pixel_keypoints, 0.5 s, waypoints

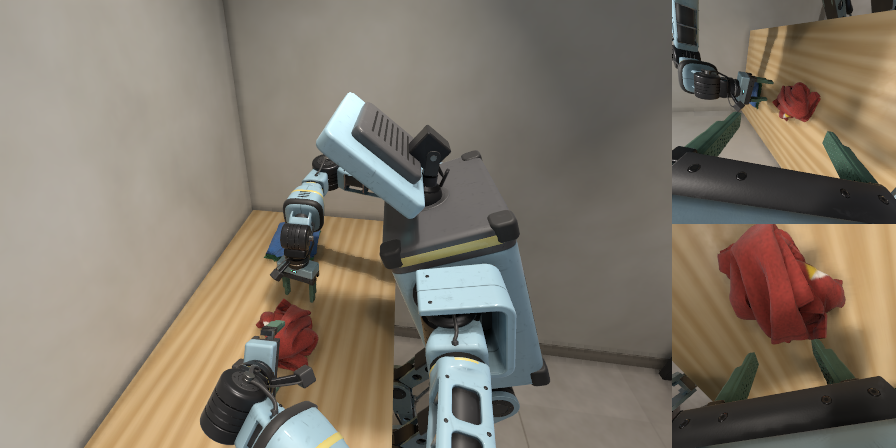R -108 209 1051, -1 84 54, -92 -21 32, 72. L -116 256 681, 10 6 99, -8 100 -5, 110. Base. Camera 1650, 1 -84 -54

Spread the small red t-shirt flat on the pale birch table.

R462589539478639536452626536 B500500500
